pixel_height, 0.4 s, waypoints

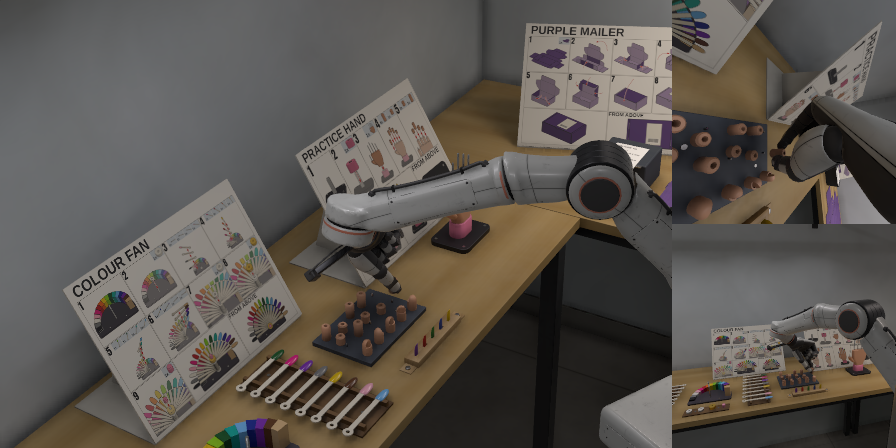R 36 1137 1686, 48 86 15, -30 0 95, 3, tips 22 48 177, 23 82 179, 9 61 96, -14 57 86, -30 57 77. Base. Camera 1200, -3 51 86, 100 6 0

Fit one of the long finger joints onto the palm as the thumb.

R401236131500477501497t501511497i502489497m500500495r500501495l500502496
